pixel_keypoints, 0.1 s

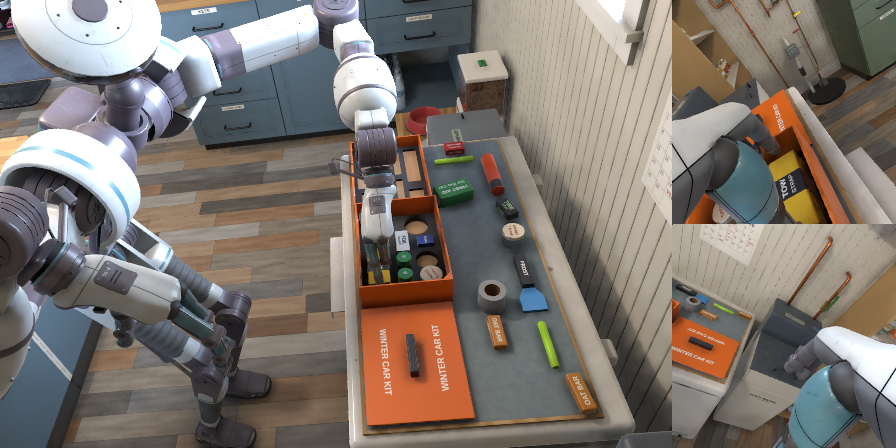R -219 157 748, 13 72 69, 97 4 -23, 119, tips 21 -14 152, 30 130 154, 6 130 155. L 94 82 1258, 13 78 61, -1 -62 79, 77, tips 22 9 153, 22 -123 155, 8 -55 88. Base. Camera 1018, -13 -71 -69

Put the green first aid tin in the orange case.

R303588500t500500500i500500500 L535481490538526488541566492t500499500i500499500m500500504 B500500500
